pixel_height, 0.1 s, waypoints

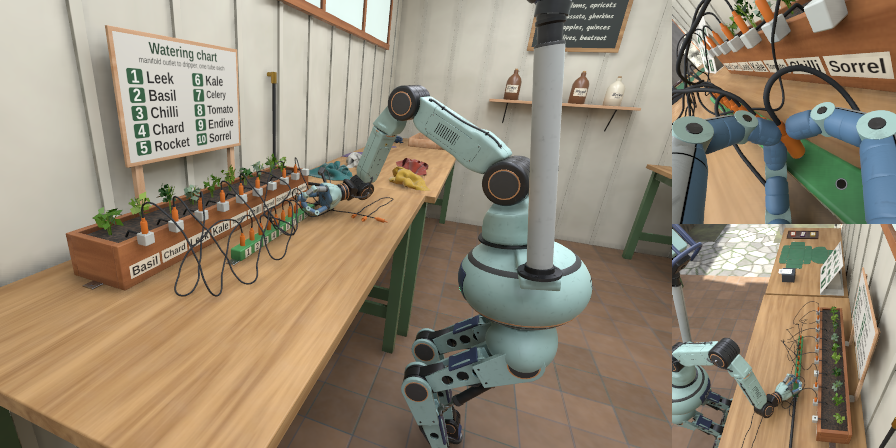R -98 365 1161, -83 12 -55, -19 86 47, 7, tips 0 -11 132, 15 2 132, -8 -3 133. Base. Camera 418, 2 35 94, 100 -6 0

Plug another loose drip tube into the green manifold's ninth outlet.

R299205042500500499493t500512493i483497489m518498486 B500500500
